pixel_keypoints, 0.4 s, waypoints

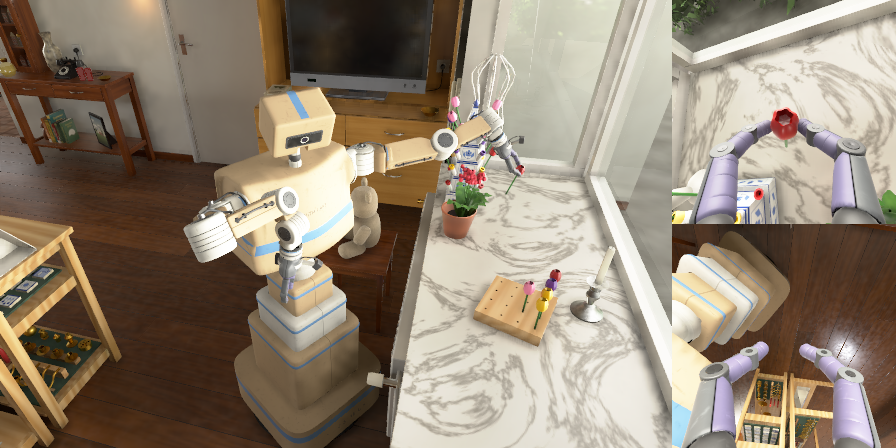R -136 191 1274, -11 78 62, -18 60 -78, 36, tips 0 -27 146, 0 26 147. L 721 -214 1779, 64 66 39, -34 70 -63, 25, tips 0 22 145, 0 -20 146. Base. Camera 1110, -2 -83 -56

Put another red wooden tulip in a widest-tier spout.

R453553500454591497449608503t500499500i500500500 L653379528662414544663406537t500489497i500515495 B500500500
